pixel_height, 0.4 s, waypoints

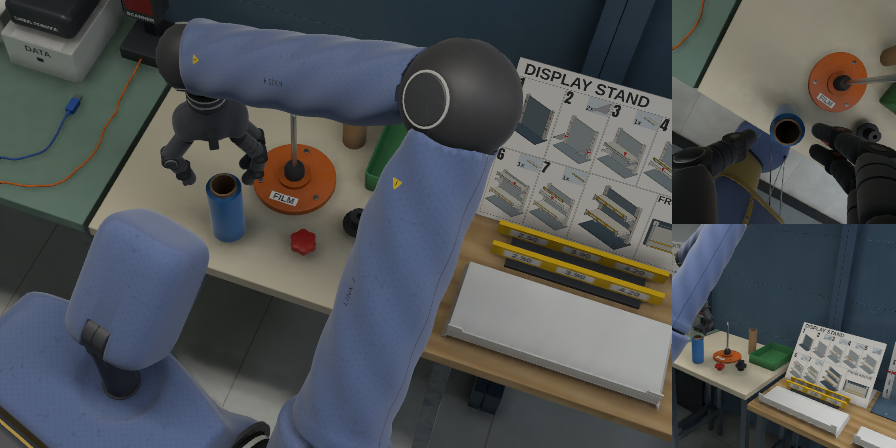R -156 1267 906, 1 100 0, 99 -1 17, 70, tips 0 -47 177, 15 45 178, -15 45 178. Camera 1445, 2 84 54, 100 -2 0

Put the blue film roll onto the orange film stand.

R221181148500500500501t500500500i500500500m500501500
